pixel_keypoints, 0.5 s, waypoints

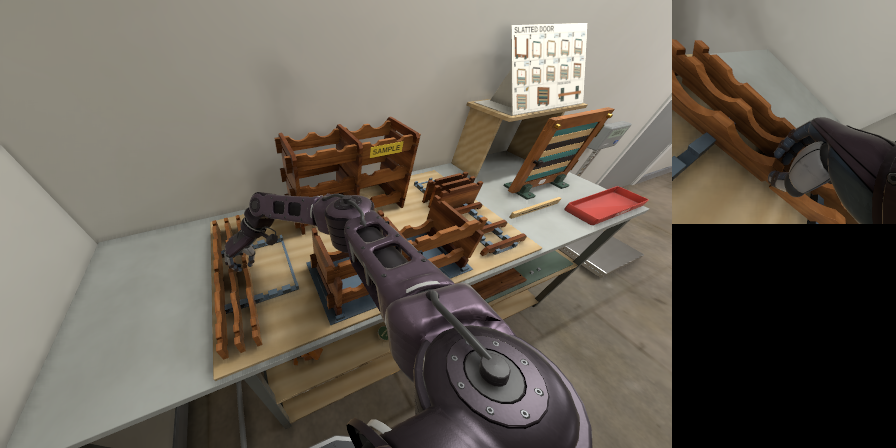R -260 117 683, 0 74 67, -93 25 -28, 16, tips 13 25 104, 20 54 105, 5 54 105, -8 34 55, -18 33 50. Base. Head -42 42. Camera 1416, 0 -74 -67

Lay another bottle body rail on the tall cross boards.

R398521515418561515402568512t500500500i500500500m500500500r500500500l500500500 B500500500 E502500
